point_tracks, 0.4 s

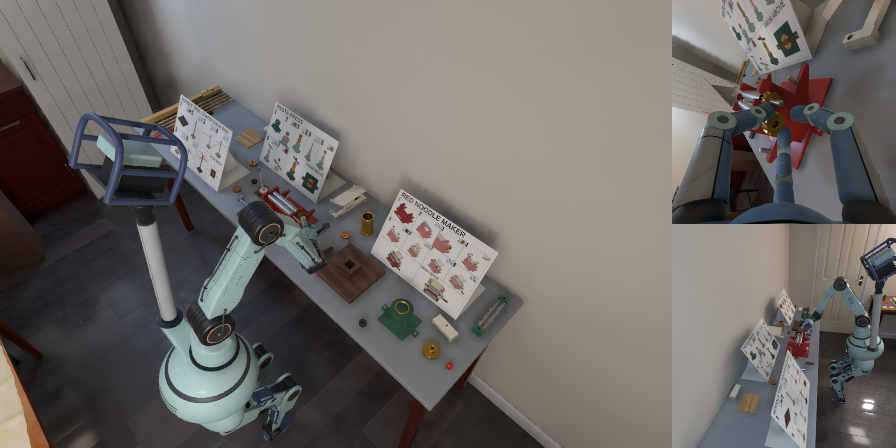R -127 1 1711, -20 -52 83, 15 82 55, 24, tips 0 -22 147, 15 8 144, -18 10 147. Base. Camera 1396, -2 -65 -76
0: (307.8, 239.8, 1.611)
1: (302.3, 218.8, 1.699)
2: (304.4, 227.7, 1.723)
3: (0.000, -0.022, 0.147)
4: (0.015, 0.008, 0.144)
5: (-0.018, 0.010, 0.147)
base: (0.000, 0.000, 0.000)

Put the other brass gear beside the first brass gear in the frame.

0: (307.0, 239.2, 1.613)
1: (301.9, 219.7, 1.705)
2: (303.3, 225.6, 1.721)
3: (0.000, -0.018, 0.145)
4: (0.015, 0.009, 0.145)
5: (-0.015, 0.006, 0.145)
